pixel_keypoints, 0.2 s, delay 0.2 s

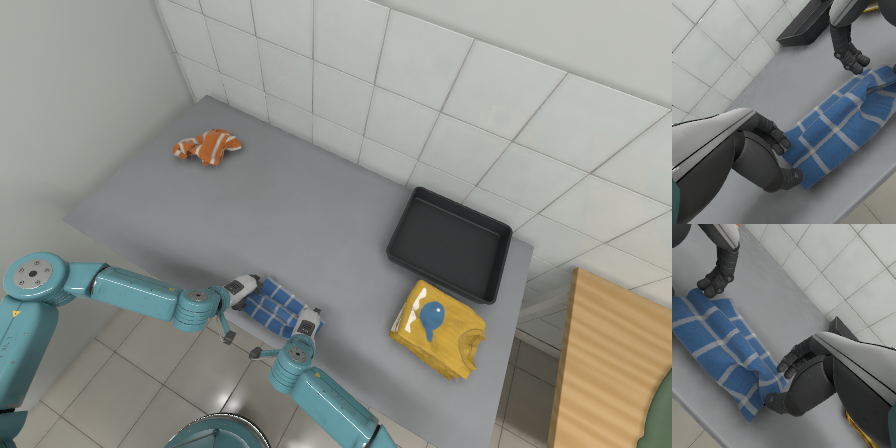R -81 284 821, -7 47 88, 36 -81 46, 34, tips 15 22 124, 21 71 125, 4 72 125. L -241 206 849, -8 48 88, -55 71 -44, 34, tips 15 -22 124, 21 -71 125, 4 -71 125. Base. Camera 1692, 7 -47 -88

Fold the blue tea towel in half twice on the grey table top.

R471641469468668474474643471t500499500i500500500m500501500 L403582477403615479420590482t500501501i500500500m500500500
